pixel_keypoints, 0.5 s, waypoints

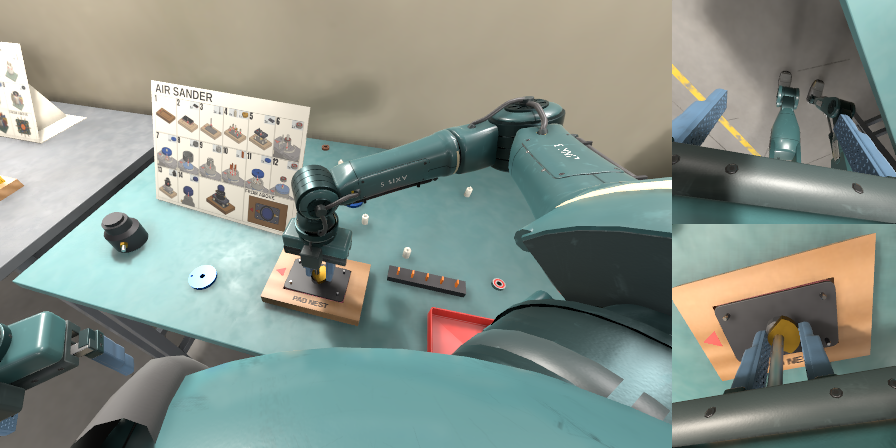R -32 95 548, -1 67 74, 96 20 -17, 31. L -318 199 327, 0 67 74, 87 -37 34, 110. Base. Head -30 48. Camera 529, 0 -67 -74

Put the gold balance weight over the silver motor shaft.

R481512501469565503497575500
